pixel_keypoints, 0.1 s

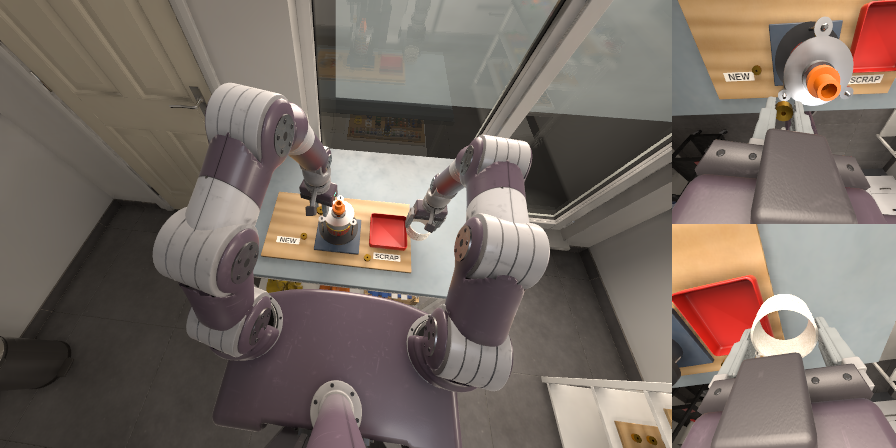R 304 3 896, 0 49 87, 99 11 -6, 84. L -47 -44 779, 0 48 87, 94 30 -17, 24. Base. Head 7 60. Camera 885, 0 -49 -87

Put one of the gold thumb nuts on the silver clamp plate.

R594472499570498499596502499 L481442499487479502480476496 B500500500
